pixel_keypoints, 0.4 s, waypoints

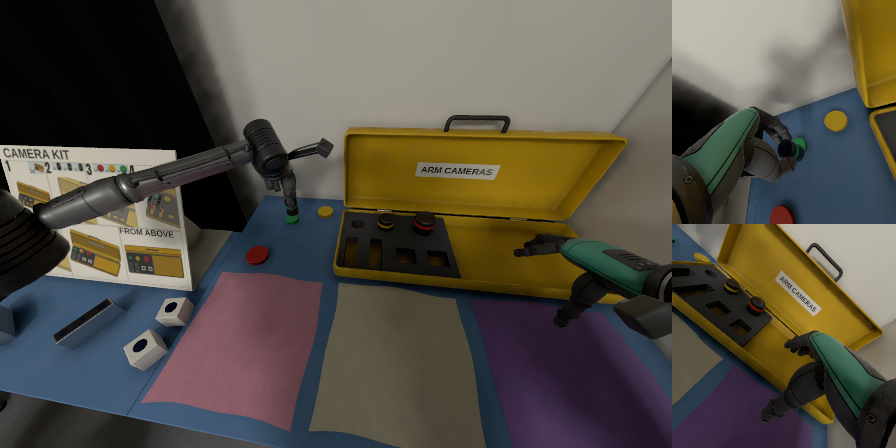R 342 99 373, 1 56 83, -3 -82 56, 96, tips 15 -12 123, 21 106 124, 4 106 125, -13 107 122, -28 104 102. L -117 -61 581, 3 72 69, 22 67 -71, 24, tips 15 -26 124, 24 -65 125, 6 -66 126, -10 -42 56, -22 -42 51. Base. Head 8 30. Camera 1207, -3 -73 -69

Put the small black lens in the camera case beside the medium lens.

R775536500723642501685540500t500500500i500500500m500500500r500500500 L482400469488471481486461465t502478493i499510497m500512495r500499499l501501501 B500500500 E500500
